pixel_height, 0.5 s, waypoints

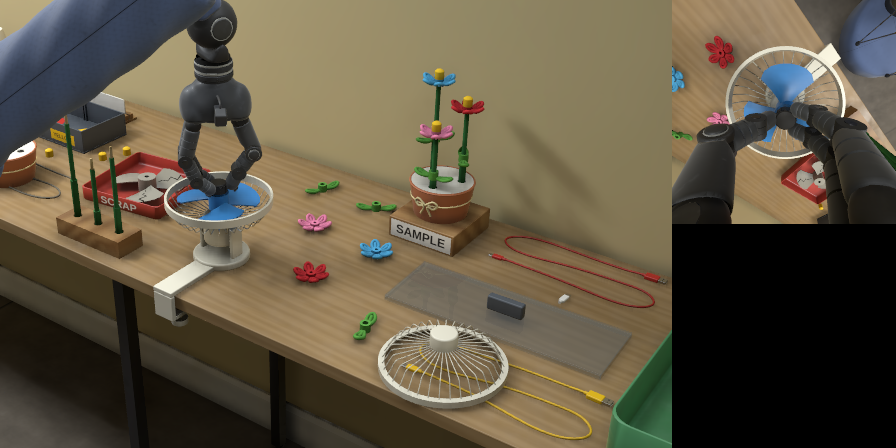R -181 756 1502, 0 100 1, -99 0 -15, 15, tips 0 -20 176, 15 17 178, -15 16 178. Base. Camera 903, 1 49 87, 100 -1 0

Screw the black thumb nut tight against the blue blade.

R218178148500613501486t500524489i500481493m500482493 B500500500
